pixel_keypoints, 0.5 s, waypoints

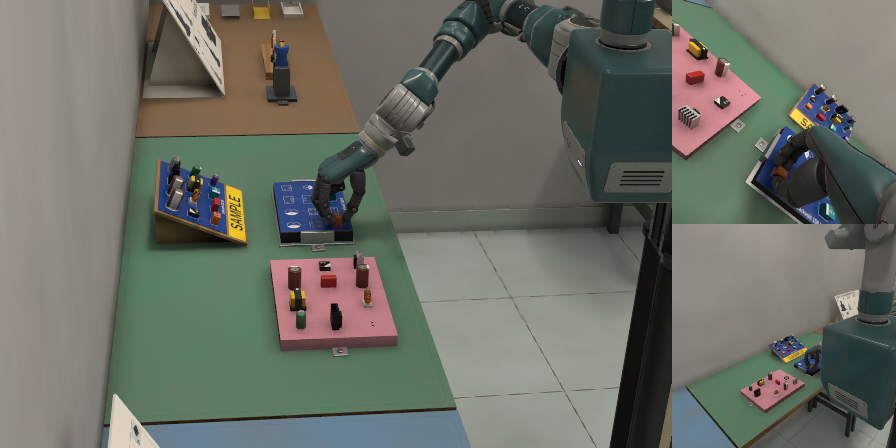R 5 -16 2022, -6 89 45, -98 4 -21, 13, tips 15 32 124, 24 60 125, 6 61 125, -10 43 56, -22 42 51. Base. Camera 954, 3 -89 -46

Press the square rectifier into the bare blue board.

R500391461510484463484485462t500493500i500507500m500507500r500498506l500498505 B500500500
